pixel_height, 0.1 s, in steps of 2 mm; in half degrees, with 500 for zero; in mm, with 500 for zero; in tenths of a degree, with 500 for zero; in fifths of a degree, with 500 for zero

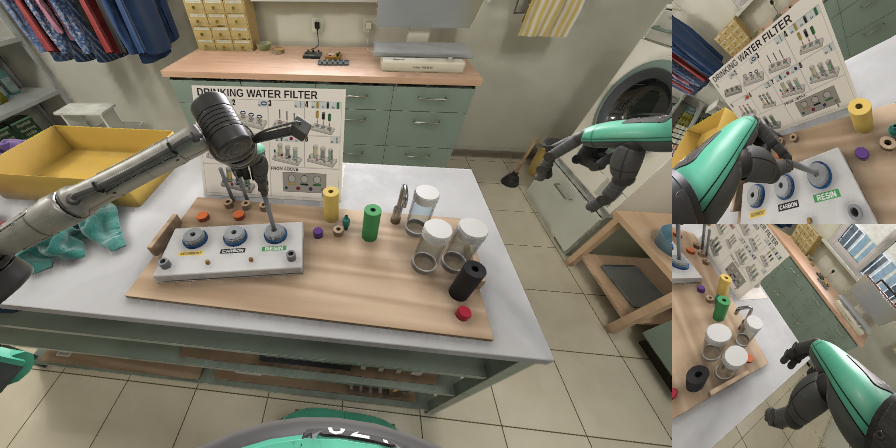R 380 270 329, -1 100 2, -39 -2 92, 68, tips 15 5 124, 24 89 125, 6 89 125, -10 40 66, -22 39 60. L -155 348 425, 1 100 2, 23 2 -97, 0, tips 14 -40 125, 17 -51 125, 7 -43 66, -10 -40 59, -21 -40 53. Base. Head 7 45. Camera 1392, 0 73 68, 100 1 0

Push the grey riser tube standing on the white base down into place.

R566186561500500500500t500500500i500501500m500500500r500500499l500500500 L265195512498500500500t502491497i502511496m500499499r500500500l500499499 B500500500
